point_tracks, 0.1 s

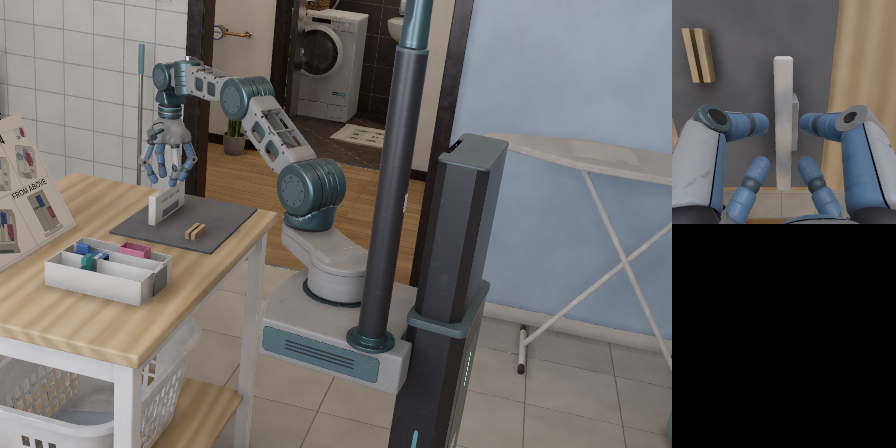R -436 -124 2050, -11 92 37, -51 -37 78, 50, tips 0 -34 157, 35 0 157, 0 35 157, -35 0 157. Base. Camera 797, 11 -92 -36
0: (168.3, 130.5, 2.006)
1: (171.5, 179.6, 2.023)
2: (162.1, 170.9, 2.077)
3: (0.000, -0.034, 0.157)
4: (0.035, 0.000, 0.157)
5: (0.000, 0.035, 0.157)
6: (-0.035, 0.000, 0.157)
base: (0.000, 0.000, 0.000)

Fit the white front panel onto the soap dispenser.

0: (168.6, 134.1, 2.009)
1: (171.7, 183.1, 2.026)
2: (162.5, 174.3, 2.080)
4: (0.035, 0.000, 0.158)
